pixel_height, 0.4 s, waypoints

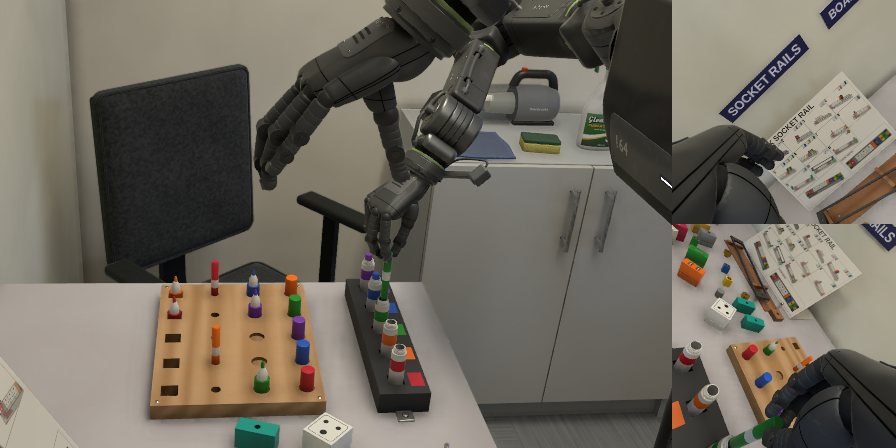R 118 553 1067, -3 100 0, -80 -3 -60, 6, tips 12 29 104, 20 47 106, 6 48 106, -8 34 53, -18 33 48. L 17 233 578, 0 100 0, 99 0 13, 81, tips 13 10 103, 18 -89 104, 3 -90 105, -11 -90 102, -24 -88 86. Base. Camera 720, 3 43 90, 100 -7 0

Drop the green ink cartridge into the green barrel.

R387255158500500500496t500502499i500499500m500499500r500500500l500500500 L334167486500500500500 B500500500
